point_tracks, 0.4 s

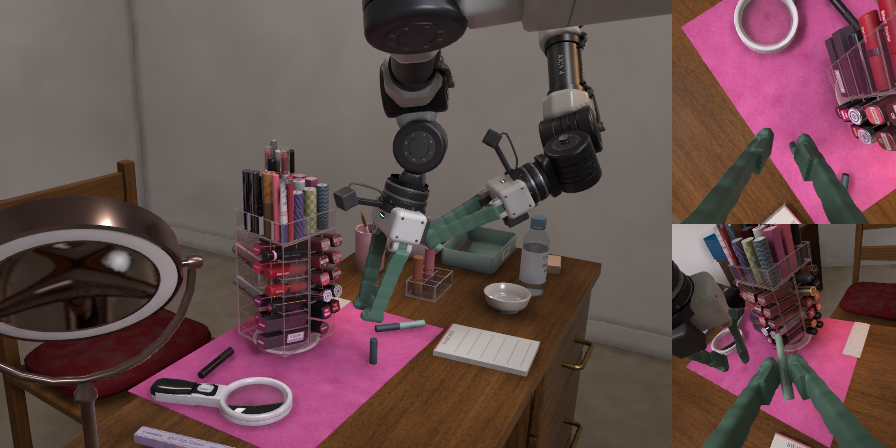R 149 19 1165, -88 46 8, -3 -24 97, 10. L 50 122 1082, -27 93 25, -25 -32 91, 24. Camera 580, 1 -94 -33
0: (497.2, 199.6, 1.155)
1: (430.6, 237.2, 1.151)
2: (427.6, 232.4, 1.180)
10: (392.6, 230.1, 1.053)
11: (364.4, 299.4, 1.103)
12: (373.2, 312.1, 1.062)

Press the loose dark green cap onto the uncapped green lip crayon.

0: (507.2, 184.9, 1.171)
1: (439.9, 216.3, 1.159)
2: (436.7, 213.5, 1.178)
10: (396.0, 236.1, 1.066)
11: (368.1, 303.7, 1.118)
12: (376.1, 316.6, 1.077)
